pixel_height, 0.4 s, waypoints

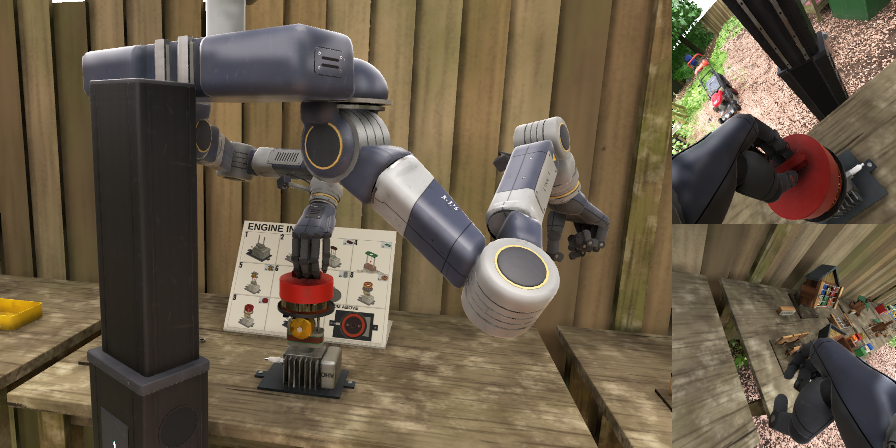R 409 222 892, 0 100 0, 87 0 49, 11, tips 17 29 107, 18 66 108, 6 44 74, -10 40 66, -21 39 59. L -53 292 1037, -1 100 -3, 28 3 96, 10, tips 15 -33 124, 22 -58 126, 4 -58 125, -13 -57 122, -28 -55 109. Base. Camera 533, 1 18 98, 100 -3 0

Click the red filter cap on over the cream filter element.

R566262311500500500501t499500500i500500500m500500500r500500500l500500500 L304277225500500500490t499473489i498517493m501507497r500505498l500500500 B500500500
